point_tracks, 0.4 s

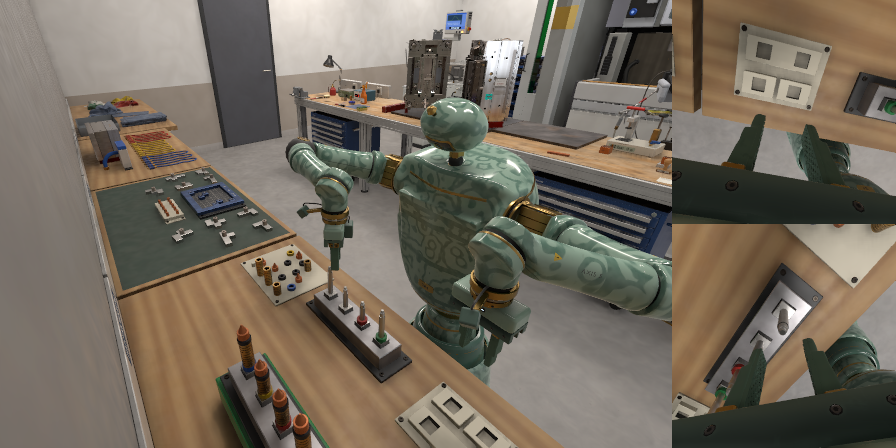R 0 96 936, 2 88 47, 8 -47 88, 41. L 246 216 616, 2 87 49, -58 -39 72, 40. Base. Camera 700, -2 -88 -48
0: (334.0, 219.0, 0.880)
1: (333.9, 265.9, 0.909)
2: (335.8, 253.1, 0.963)
10: (489.8, 294.0, 0.557)
11: (461.9, 336.6, 0.638)
12: (491.9, 358.9, 0.594)
base: (0.000, 0.000, 0.000)

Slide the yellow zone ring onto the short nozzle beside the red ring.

0: (315.7, 212.0, 0.965)
1: (317.2, 255.0, 0.996)
2: (318.1, 243.6, 1.049)
10: (489.4, 293.7, 0.558)
11: (461.7, 336.4, 0.638)
12: (491.6, 358.7, 0.594)
